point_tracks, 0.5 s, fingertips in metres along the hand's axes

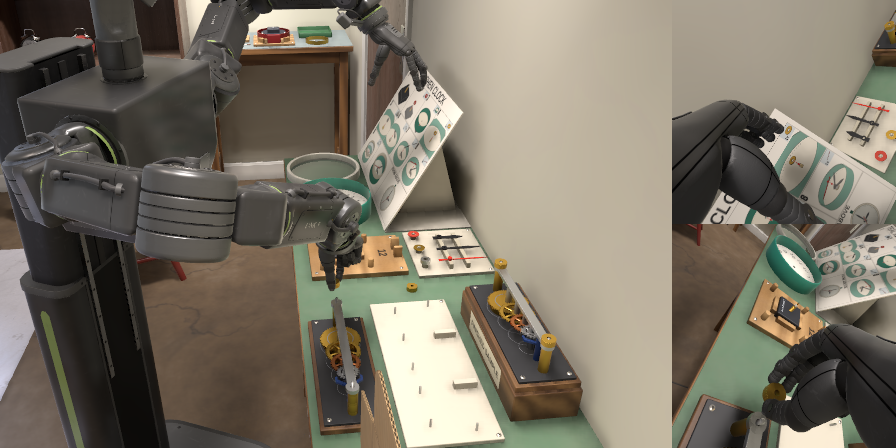R -4 91 1073, 1 88 48, 16 -48 87, 14, tips 13 25 104, 20 51 106, 5 52 105, -9 35 50, -18 34 46. L 120 -282 1301, 0 88 48, -95 -15 28, 81, tips 13 10 103, 18 -89 104, 3 -90 105, -11 -90 102, -24 -88 86. Base. Camera 694, 0 -88 -48
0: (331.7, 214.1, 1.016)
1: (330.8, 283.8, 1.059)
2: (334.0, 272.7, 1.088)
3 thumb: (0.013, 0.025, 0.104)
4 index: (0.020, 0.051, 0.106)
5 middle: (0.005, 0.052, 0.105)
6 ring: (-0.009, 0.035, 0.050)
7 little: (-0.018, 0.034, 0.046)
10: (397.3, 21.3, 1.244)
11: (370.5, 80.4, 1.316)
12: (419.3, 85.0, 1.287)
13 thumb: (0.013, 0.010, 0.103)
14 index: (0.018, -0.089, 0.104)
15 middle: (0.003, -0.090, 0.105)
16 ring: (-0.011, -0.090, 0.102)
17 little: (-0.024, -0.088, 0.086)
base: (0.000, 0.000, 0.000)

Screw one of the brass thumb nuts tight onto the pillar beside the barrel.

0: (335.1, 224.0, 1.002)
1: (335.5, 291.7, 1.051)
2: (335.0, 284.8, 1.069)
3 thumb: (0.014, 0.031, 0.104)
4 index: (0.020, 0.047, 0.105)
5 middle: (0.005, 0.050, 0.104)
10: (397.1, 21.3, 1.245)
11: (370.5, 80.4, 1.316)
12: (419.2, 84.9, 1.288)
